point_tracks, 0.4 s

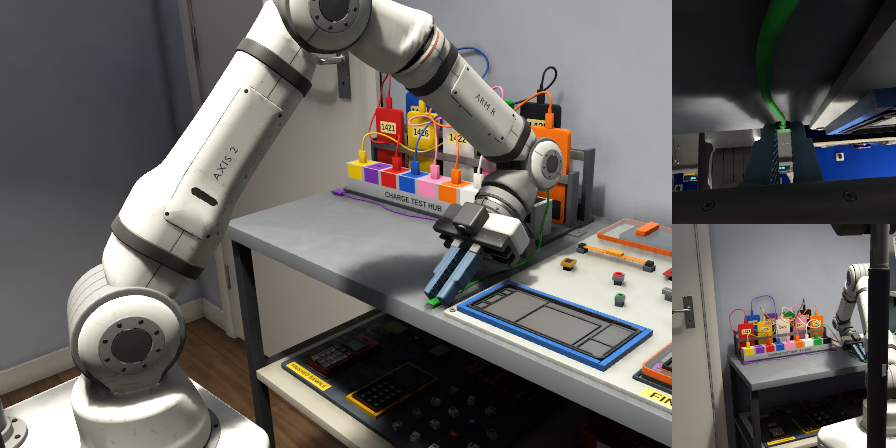R 132 86 797, -59 75 -29, 64 22 -74, 11. Base. Camera 1152, -7 -94 -34
0: (489.2, 219.8, 0.832)
1: (430.1, 287.3, 0.809)
2: (449.0, 294.7, 0.786)
base: (0.000, 0.000, 0.000)

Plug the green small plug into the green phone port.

0: (483.7, 179.1, 0.832)
1: (432.7, 253.0, 0.813)
2: (444.6, 257.0, 0.799)
